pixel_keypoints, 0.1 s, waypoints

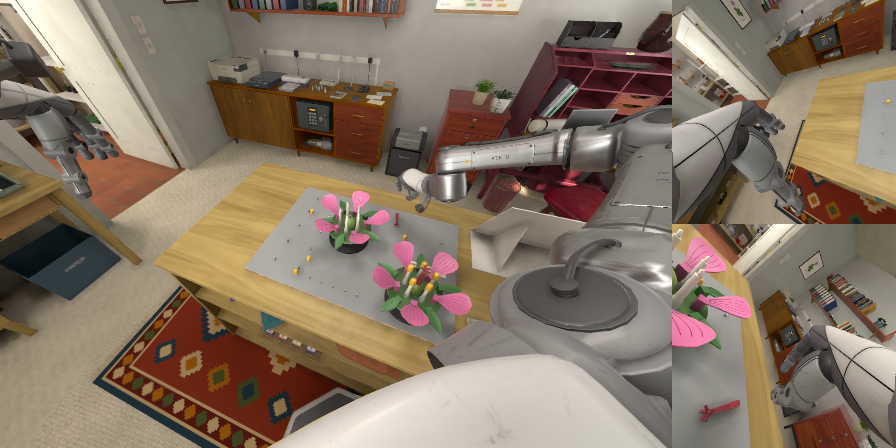R 253 -114 831, 9 30 95, -56 -77 30, 15, tips 15 28 134, 16 73 136, 7 47 80, -11 43 71. L -398 -93 373, 0 68 73, 42 66 -62, 104, tips 9 10 133, 25 -112 135, 6 -113 135, -11 -113 131. Base. Head -25 47. Camera 693, 0 -68 -73

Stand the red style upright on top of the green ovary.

R573435509569459512564453506t500500500i500500500m500500499r500501499 L189294497252447498270389498 B500500500 E496500
